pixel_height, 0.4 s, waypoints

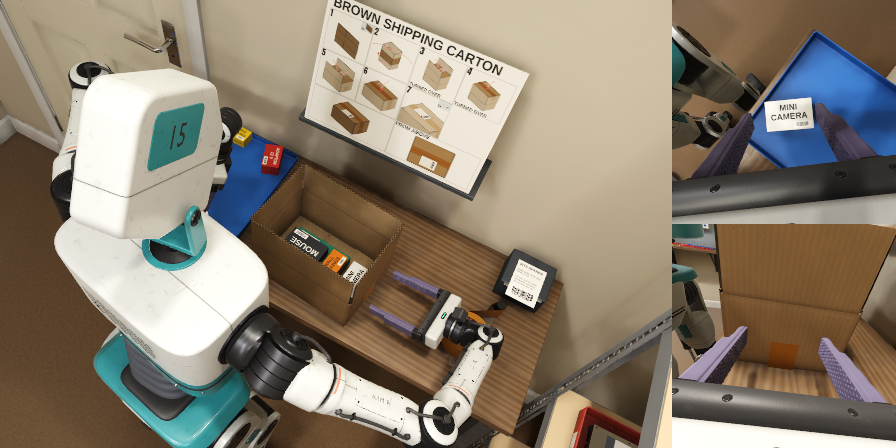R 232 1202 569, -80 24 55, 56 0 83, 100. L -242 1147 773, -33 93 -13, -29 3 96, 86. Base. Camera 1293, 8 84 53, 100 -9 0

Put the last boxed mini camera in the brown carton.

R386292091500500500500 L194202125503505503500 B500500500
